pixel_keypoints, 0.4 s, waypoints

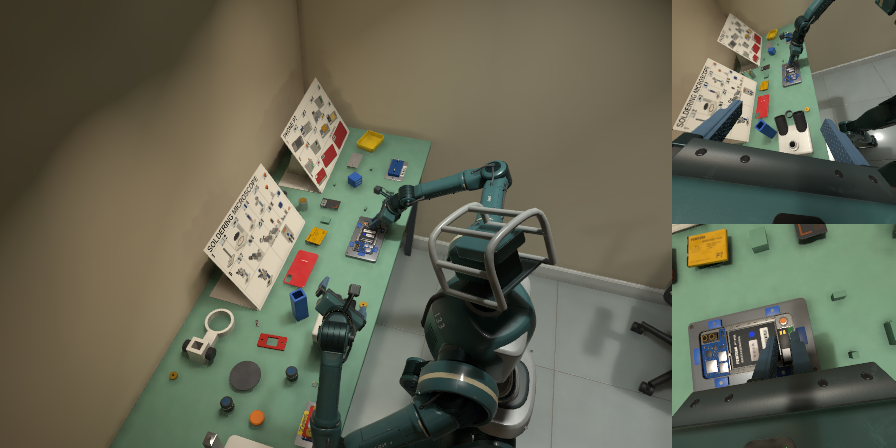R 143 -4 1911, -50 45 74, 30 -71 64, 19. L 20 183 1292, 11 -28 95, 77 63 9, 110. Base. Camera 1451, -3 -67 -74

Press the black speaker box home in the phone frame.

R555473499 B500500500
